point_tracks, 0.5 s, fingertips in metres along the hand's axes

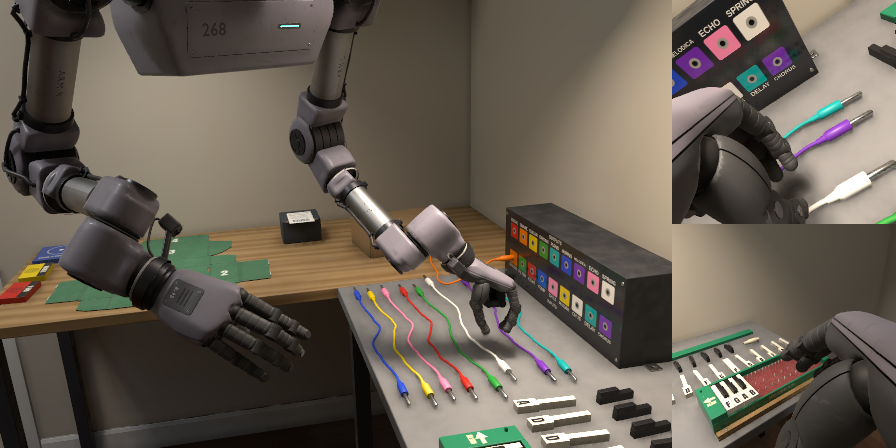R -84 137 748, 62 59 52, 66 -3 -75, 96, tips 15 -12 123, 26 105 124, 5 106 125, -16 106 122, -40 102 103. L 297 190 1127, 9 97 21, -98 13 -15, 23, tips 15 -28 124, 22 -66 125, 5 -66 125, -11 -40 66, -27 -37 60. Base. Camera 596, -6 -95 -29
0: (195.2, 282.1, 0.686)
1: (241.4, 329.4, 0.792)
2: (295.8, 339.5, 0.705)
3 thumb: (0.015, -0.012, 0.123)
4 index: (0.026, 0.105, 0.124)
5 middle: (0.005, 0.106, 0.125)
6 ring: (-0.016, 0.106, 0.122)
7 little: (-0.040, 0.102, 0.103)
10: (492.1, 263.3, 1.101)
11: (483.6, 326.9, 1.124)
12: (505.3, 323.4, 1.130)
13 thumb: (0.015, -0.028, 0.124)
14 index: (0.022, -0.066, 0.125)
15 middle: (0.005, -0.066, 0.125)
16 ring: (-0.011, -0.040, 0.066)
17 little: (-0.027, -0.037, 0.060)
base: (0.000, 0.000, 0.000)

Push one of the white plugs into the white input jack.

0: (195.1, 282.2, 0.686)
1: (241.4, 329.4, 0.792)
2: (295.9, 339.5, 0.705)
10: (493.8, 271.7, 1.092)
11: (485.0, 335.6, 1.114)
12: (507.1, 332.3, 1.120)
13 thumb: (0.015, -0.027, 0.125)
14 index: (0.022, -0.067, 0.125)
16 ring: (-0.012, -0.040, 0.065)
17 little: (-0.027, -0.037, 0.059)
